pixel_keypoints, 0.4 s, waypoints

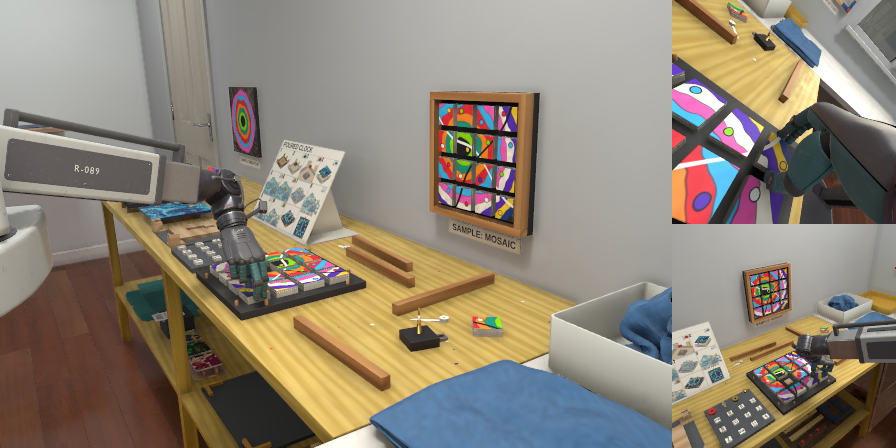R -173 138 1219, 5 96 28, 48 23 -85, 50, tips 15 12 123, 24 77 123, 7 77 123, -8 29 65, -17 31 57. Base. Camera 1289, -4 -96 -26

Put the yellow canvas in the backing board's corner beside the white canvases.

R413503495412575500426594486t500492499i500511500m500510500r500501507l499500505 B500500500
